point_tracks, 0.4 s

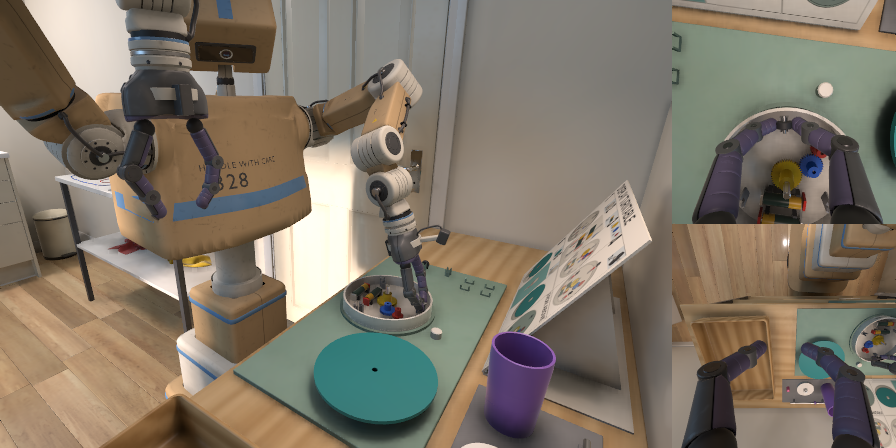R -190 -27 437, -1 95 32, 61 -25 75, 40, tips 0 -29 146, 0 28 146. L 167 151 702, 29 94 17, -42 29 -86, 14, tips 0 16 145, 0 -15 146. Base. Camera 410, 1 -95 -32
0: (166.0, 96.8, 0.398)
1: (156.2, 205.9, 0.414)
2: (202.1, 195.9, 0.459)
3: (0.000, -0.029, 0.146)
4: (0.000, 0.028, 0.146)
10: (404.1, 243.0, 0.682)
11: (417.9, 303.9, 0.688)
12: (421.7, 295.7, 0.717)
13: (0.000, 0.016, 0.145)
14: (0.000, -0.015, 0.146)
base: (0.000, 0.000, 0.000)

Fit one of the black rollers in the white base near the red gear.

0: (166.1, 96.8, 0.398)
1: (156.1, 205.9, 0.414)
2: (202.2, 195.9, 0.459)
4: (0.000, 0.028, 0.147)
10: (404.0, 245.5, 0.684)
11: (418.6, 304.5, 0.696)
12: (420.8, 299.6, 0.713)
13: (0.000, 0.003, 0.140)
14: (0.000, 0.006, 0.137)
